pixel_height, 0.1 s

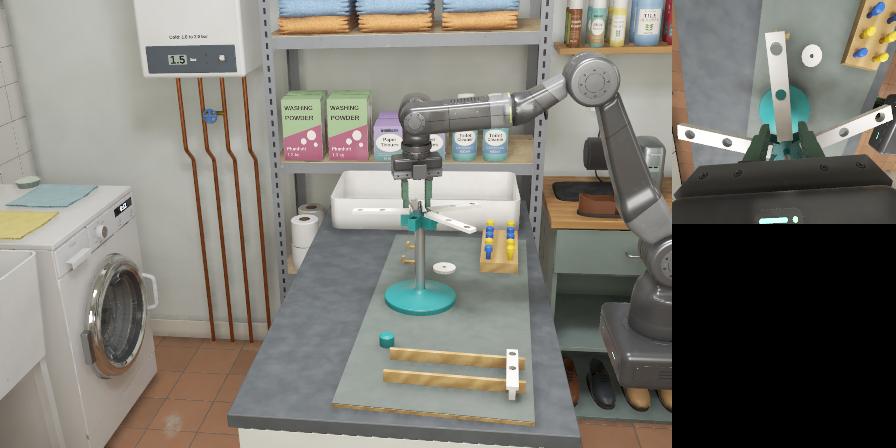R 165 581 1631, 1 100 4, 100 -1 7, 40. Base. Camera 819, -1 36 93, 100 4 0

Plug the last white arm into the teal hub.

R416201246500500500500 B500500500
